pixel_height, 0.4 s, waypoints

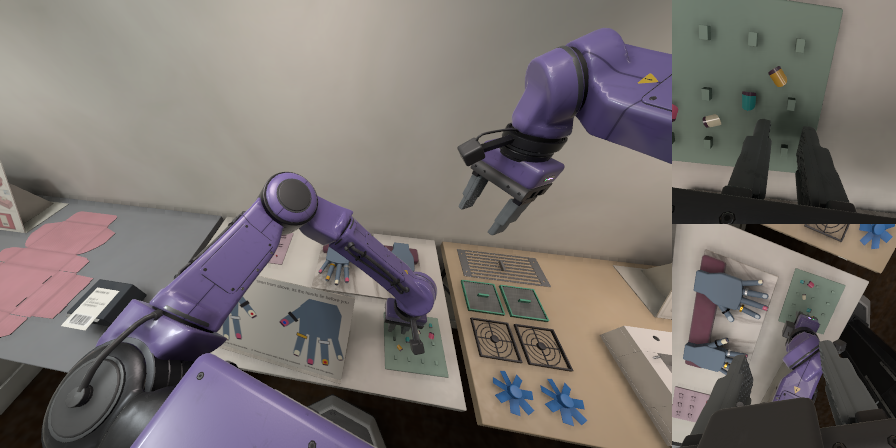R 266 283 293, 0 100 -1, 37 -1 -93, 60. L 175 668 227, 0 100 0, -98 0 17, 25. Base. Camera 706, 0 73 69, 100 0 0

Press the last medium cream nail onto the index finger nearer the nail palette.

R481213422 L411321049500479500475 B500500500
